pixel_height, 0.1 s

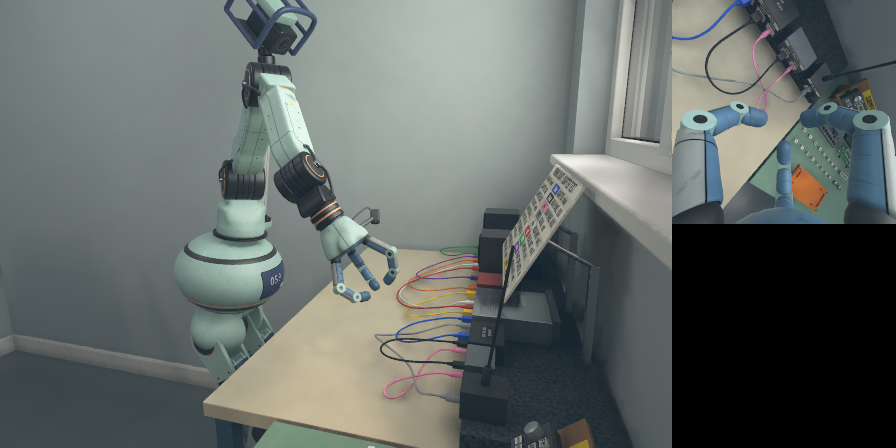R 70 295 785, 55 81 -22, 0 -26 -97, 39, tips 0 -28 132, 24 14 132, -24 14 133. Base. Camera 487, -1 21 98, 100 3 0

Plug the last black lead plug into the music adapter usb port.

R377289194500500500501t500499501i500500500m499501499 B500500500
